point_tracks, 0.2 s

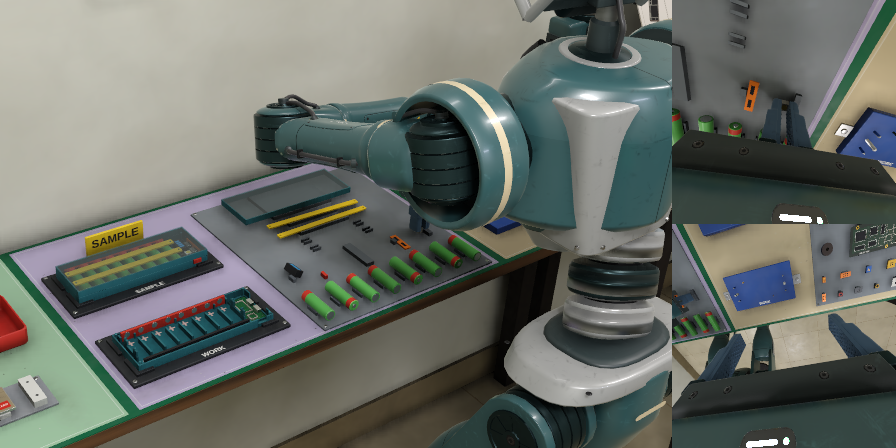R 400 -240 1778, -5 86 52, 80 -28 54, 110. L 143 -3 1779, -5 85 52, 77 -30 57, 9. Base. Camera 934, 5 -86 -52
0: (581.8, 14.6, 1.716)
1: (543.5, 90.1, 1.743)
2: (595.1, 74.4, 1.813)
10: (425.4, 158.7, 1.717)
11: (424.8, 218.6, 1.787)
12: (412.6, 223.6, 1.770)
base: (0.000, 0.000, 0.000)

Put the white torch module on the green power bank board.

10: (422.2, 149.0, 1.700)
11: (419.6, 210.5, 1.768)
12: (411.5, 214.3, 1.756)
